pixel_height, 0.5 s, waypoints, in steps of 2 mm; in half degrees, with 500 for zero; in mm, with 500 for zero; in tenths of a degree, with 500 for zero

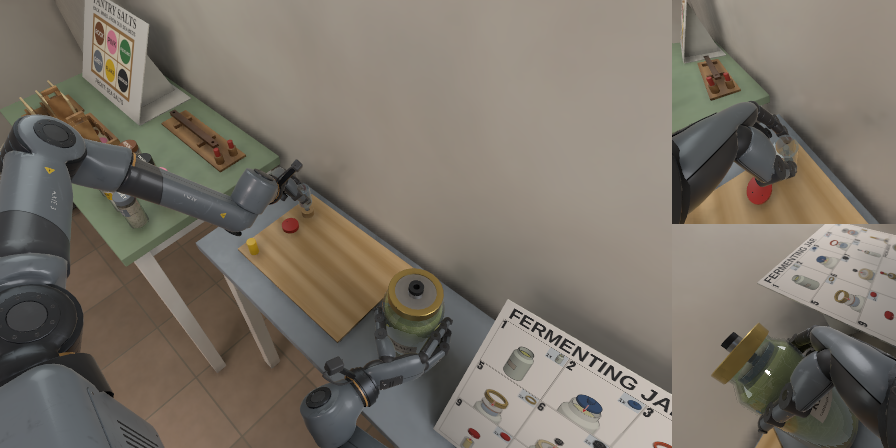R 95 721 360, 27 8 96, 96 -1 -27, 96, tips 17 -14 121, 29 109 122, 6 105 125, -18 104 121. L -128 765 728, 53 83 19, 46 -9 -89, 15, tips 15 -23 123, 25 -67 124, 6 -44 66, -13 -41 58. Base. Camera 1630, -5 77 63, 100 6 0

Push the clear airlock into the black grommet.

R411319454500500500494t500532503i507477506m502486501r491492502 L305183464500507500485t504477493i498522492m500499497r500499498 B500500500
